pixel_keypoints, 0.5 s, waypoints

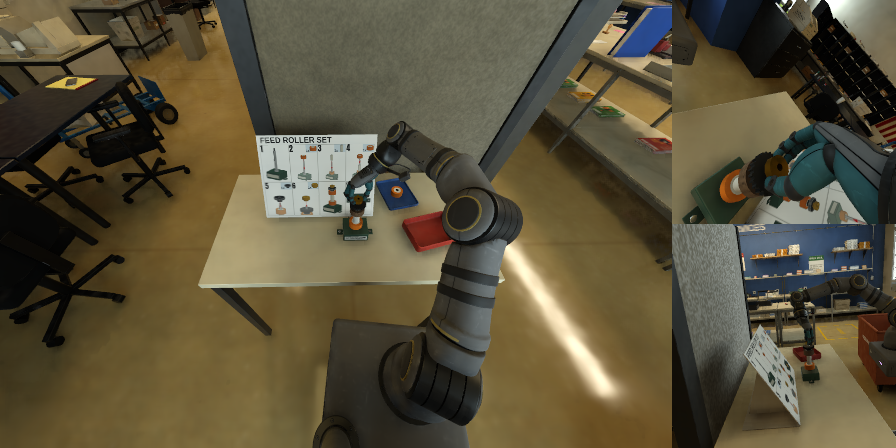R 71 -79 705, 0 61 79, -97 19 -14, 23, tips 12 21 105, 20 56 105, 6 57 105. Base. Camera 1510, 0 -61 -79

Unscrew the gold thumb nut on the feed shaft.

R525416501528468480515456519t499494499i500507500m500506500 B500500500
